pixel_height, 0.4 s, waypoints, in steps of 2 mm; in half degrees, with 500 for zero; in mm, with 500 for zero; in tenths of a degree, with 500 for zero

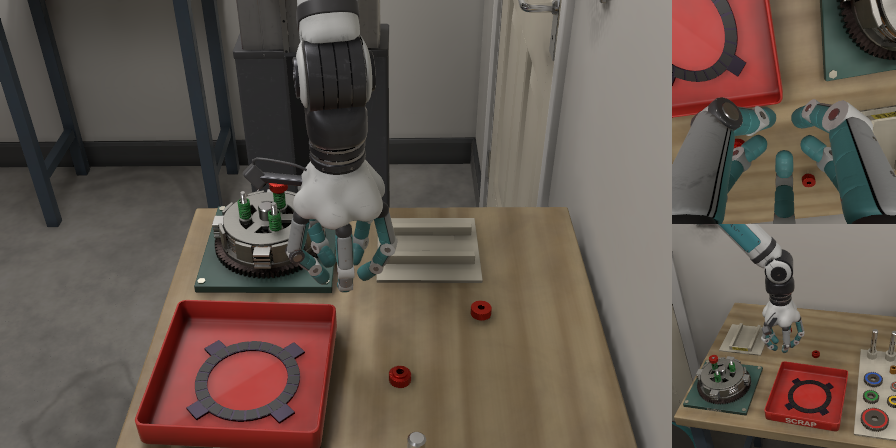R -21 616 746, -1 100 1, 92 0 39, 34, tips 0 -26 146, 24 -8 147, 15 20 147, -14 21 147, -24 -8 147. Base. Camera 1562, -3 59 80, 100 5 0

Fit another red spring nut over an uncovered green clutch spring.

R395341458499455499501i501500500m500500500r499500501l500500500 B500500500
